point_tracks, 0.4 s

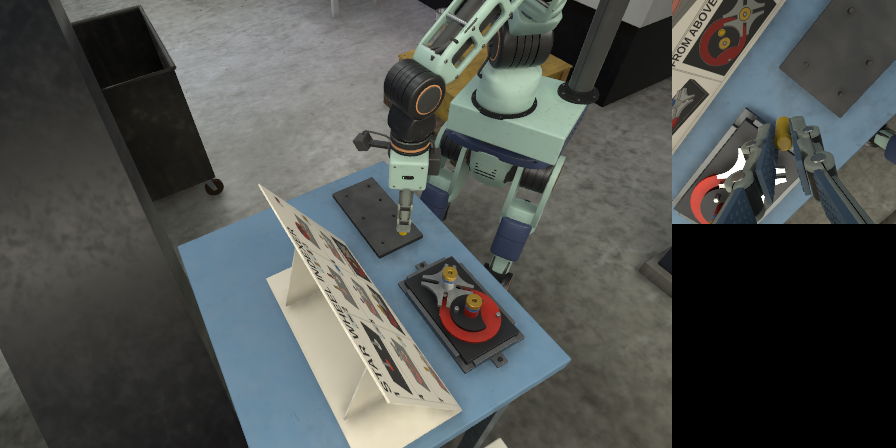R 131 -11 829, 7 65 76, 14 -76 64, 15. Base. Camera 1655, -7 -65 -76
0: (406.7, 171.2, 0.739)
1: (402.8, 224.3, 0.818)
2: (403.5, 210.8, 0.840)
base: (0.000, 0.000, 0.000)

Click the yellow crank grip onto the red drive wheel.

0: (444.7, 194.6, 0.668)
1: (436.4, 247.0, 0.752)
2: (436.2, 238.0, 0.765)
